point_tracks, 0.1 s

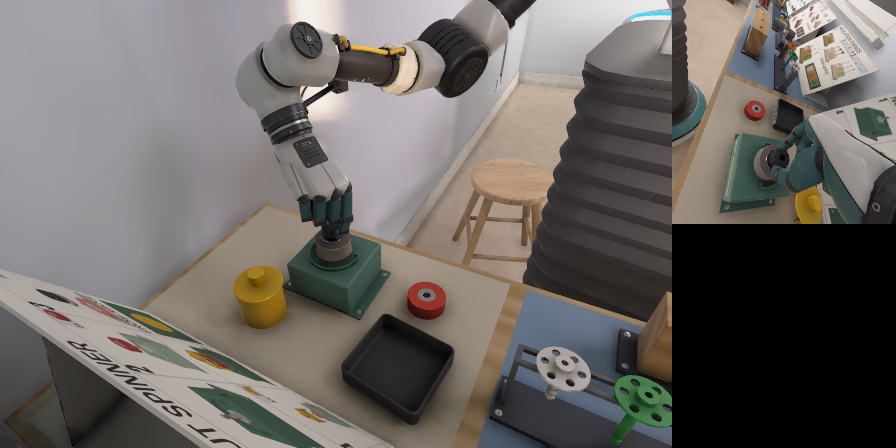R -7 2 598, 7 79 62, 57 48 -67, 13, tips 15 27 124, 15 66 125, 6 45 62, -10 42 56, -22 41 51. Base. Camera 486, -8 -79 -61
0: (323.5, 151.8, 0.524)
1: (324.3, 219.1, 0.609)
2: (336.7, 229.7, 0.587)
3: (0.015, 0.027, 0.124)
4: (0.015, 0.066, 0.125)
5: (0.006, 0.045, 0.062)
6: (-0.010, 0.042, 0.056)
7: (-0.022, 0.041, 0.051)
base: (0.000, 0.000, 0.000)

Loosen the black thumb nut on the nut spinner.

0: (323.4, 151.8, 0.523)
1: (325.6, 222.2, 0.602)
2: (336.3, 226.6, 0.592)
3: (0.016, 0.046, 0.119)
4: (0.018, 0.049, 0.120)
5: (0.007, 0.045, 0.062)
6: (-0.010, 0.042, 0.057)
7: (-0.021, 0.041, 0.051)
